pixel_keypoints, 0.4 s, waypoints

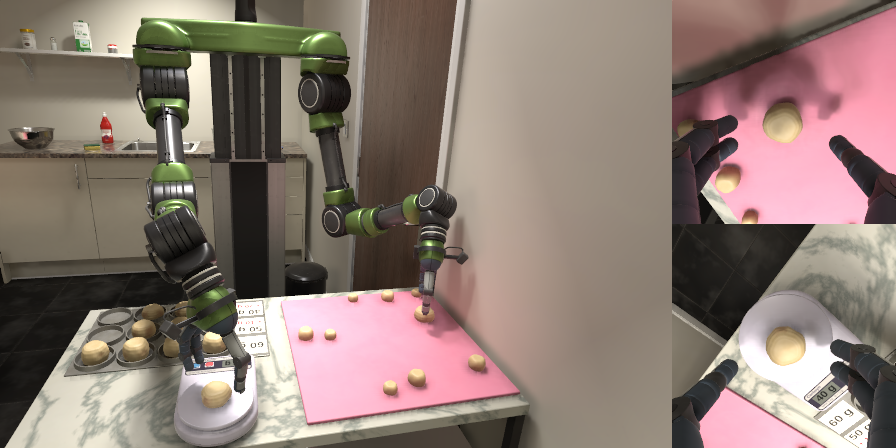R -199 243 698, -4 95 32, -85 -20 49, 88, tips 0 -53 145, 12 52 146, -12 52 147. L 222 182 1039, -4 95 32, -22 30 -93, 87, tips 0 53 145, 12 -52 147, -12 -52 146. Base. Camera 563, 4 -95 -32

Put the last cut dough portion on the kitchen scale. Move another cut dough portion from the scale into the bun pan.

R376623499404738496357699500t500500500i500500500m500500500 L594543501588627497589594504t500500500i500500500m500500500 B500500500
